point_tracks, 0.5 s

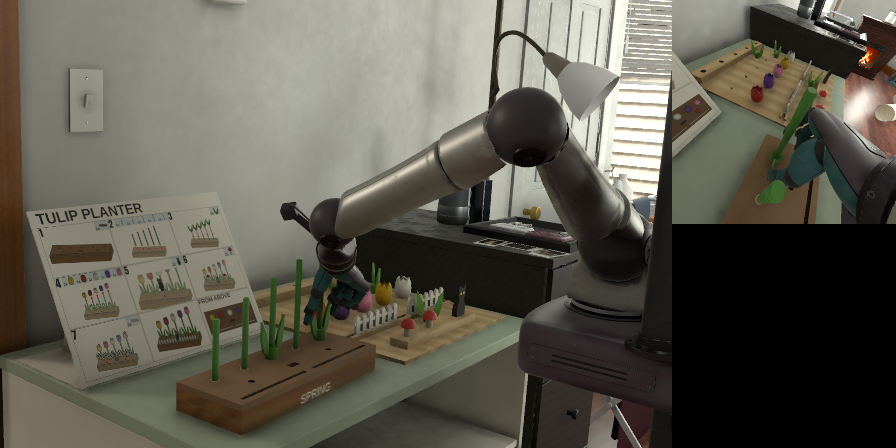R -24 156 1401, -36 86 36, 56 -11 82, 41, tips 15 8 125, 14 84 125, 6 44 65, -10 42 58, -22 41 52. Base. Camera 495, 5 -98 -17
0: (345.8, 253.9, 1.357)
1: (311.1, 315.3, 1.376)
2: (330.8, 308.2, 1.426)
3: (0.015, 0.008, 0.125)
4: (0.014, 0.084, 0.125)
5: (0.006, 0.044, 0.065)
6: (-0.010, 0.042, 0.058)
7: (-0.022, 0.041, 0.052)
base: (0.000, 0.000, 0.000)

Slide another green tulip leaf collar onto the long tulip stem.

0: (370.3, 243.8, 1.373)
1: (338.3, 303.7, 1.399)
2: (351.7, 298.9, 1.434)
3: (0.015, 0.020, 0.125)
4: (0.014, 0.072, 0.125)
5: (0.006, 0.044, 0.074)
6: (-0.010, 0.040, 0.066)
7: (-0.021, 0.039, 0.060)
